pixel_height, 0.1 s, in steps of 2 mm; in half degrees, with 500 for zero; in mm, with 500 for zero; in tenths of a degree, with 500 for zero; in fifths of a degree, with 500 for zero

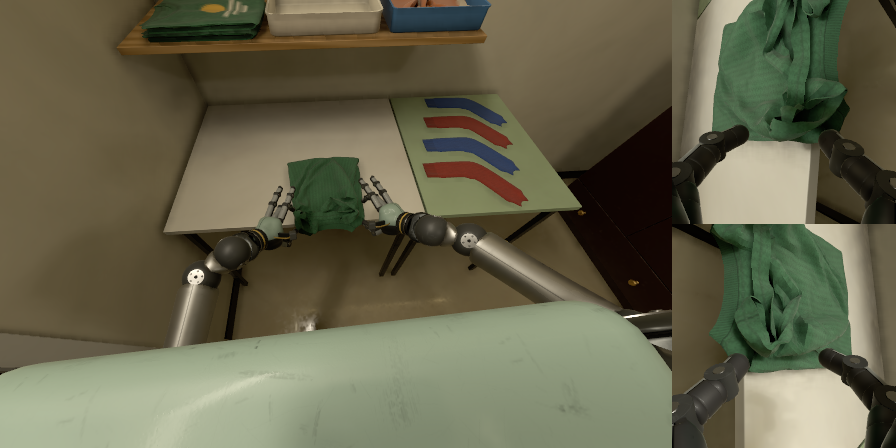R 95 613 414, -57 55 60, -8 -77 64, 55, tips 0 -37 145, 23 103 129, 0 35 147, -23 103 129. L -135 616 382, 42 56 71, 7 76 -64, 55, tips 0 37 145, 23 -103 129, 0 -35 146, -23 -102 129. Base. Head -6 59. Camera 1456, 0 86 52, 100 0 0

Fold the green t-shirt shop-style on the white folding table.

R364211421497502499496t500504500i500500500m500496500r500500500 L292219420497498500496t500496500i500500500m500503500r500500500 B500500500
